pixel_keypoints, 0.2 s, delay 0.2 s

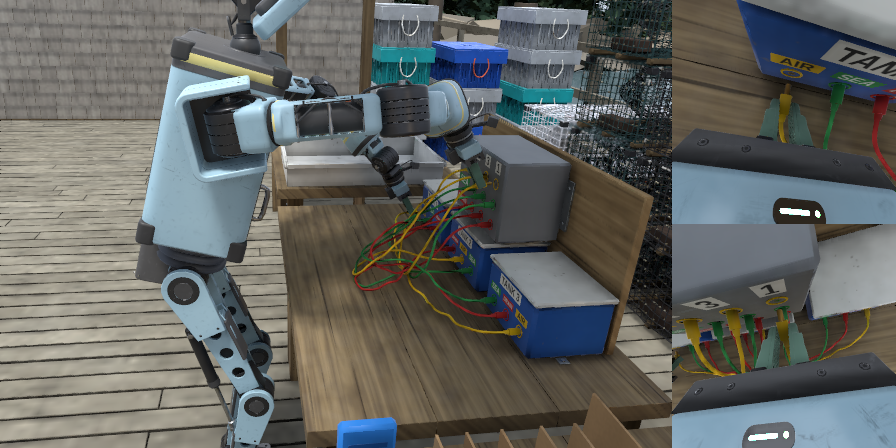R 357 -105 1394, 45 80 40, 15 37 -92, 14. L 258 -47 1924, 46 79 41, 16 38 -91, 14. Base. Camera 738, 3 -92 -38

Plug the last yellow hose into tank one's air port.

R625374500640434496643438505 L561436501575480504574477497 B500500500
